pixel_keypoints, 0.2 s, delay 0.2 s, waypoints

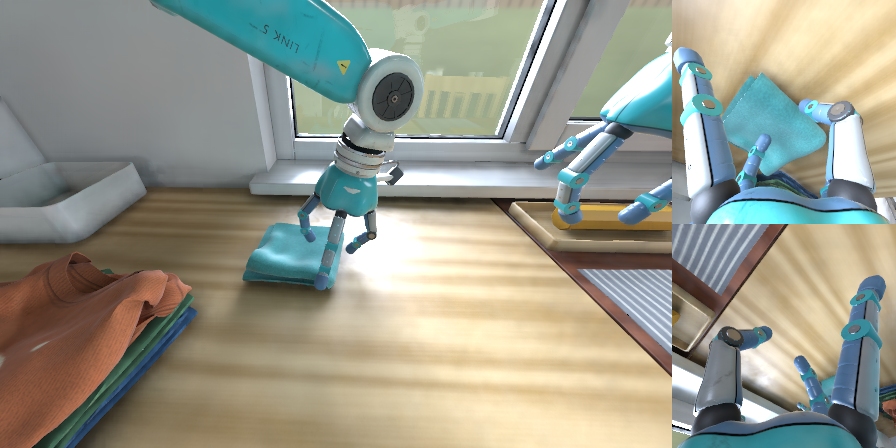R 257 -11 231, -1 82 57, -100 -2 2, 39, tips 0 -26 123, 90 0 114, 0 26 123, -96 0 108. L -7 26 374, -25 78 58, 96 29 2, 49, tips 0 31 123, 93 0 111, 0 -31 123, -95 0 110. Base. Head 0 35. Camera 270, 0 -82 -58

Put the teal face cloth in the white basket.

R869257498798482498731480499t500502500i505500496m500499500r500500500 L518431519517540515476521515i503500497m500500500r499500500 B500500500 E500501
